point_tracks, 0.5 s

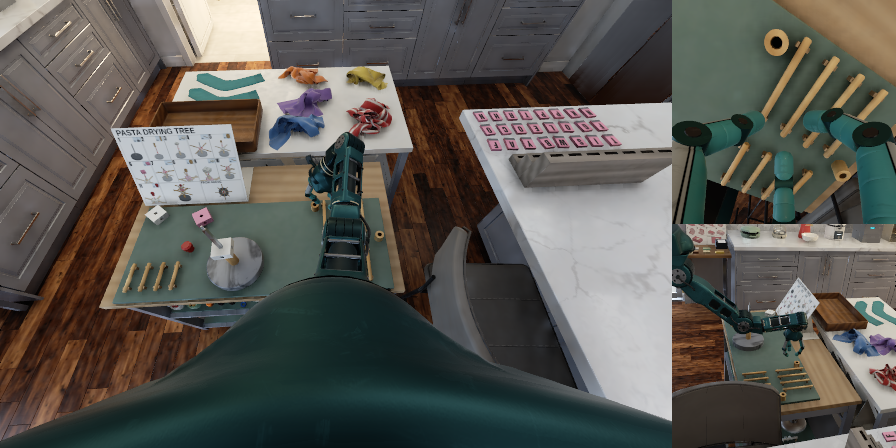R -35 -82 848, 0 50 87, 100 -5 3, 41, tips 0 -29 153, 25 14 153, -25 14 152. Base. Head -2 60. Camera 843, 0 -50 -86
0: (323.5, 176.2, 0.744)
1: (316.2, 199.7, 0.847)
2: (333.7, 198.9, 0.849)
3: (0.000, -0.029, 0.153)
4: (0.025, 0.014, 0.153)
5: (-0.025, 0.014, 0.152)
base: (0.000, 0.000, 0.000)
head: (-0.037, 1.044)

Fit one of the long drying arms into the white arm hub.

0: (324.0, 185.9, 0.784)
1: (317.0, 207.2, 0.887)
2: (333.9, 206.4, 0.889)
4: (0.025, 0.015, 0.153)
5: (-0.025, 0.014, 0.153)
